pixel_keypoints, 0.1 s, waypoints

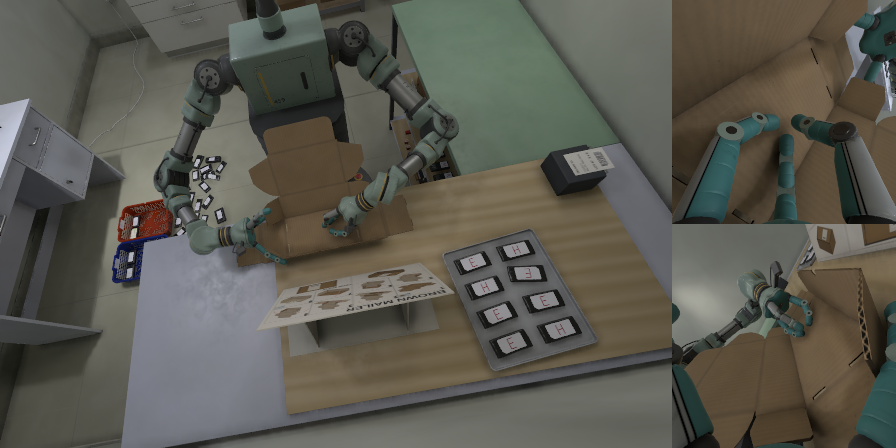R -168 9 969, 98 -18 4, 4 44 90, 142, tips 0 -109 127, 93 54 130, -96 55 128. L -19 6 1021, -64 44 63, -75 -18 -64, 18, tips 0 18 147, 14 -6 146, -16 -5 146. Base. Camera 1785, -13 -42 -90

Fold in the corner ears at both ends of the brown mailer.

R412510492446481491456515492t500500501i502502498m500500500 L518477508487501504500505514t500500500i506484504m499484503 B500500500
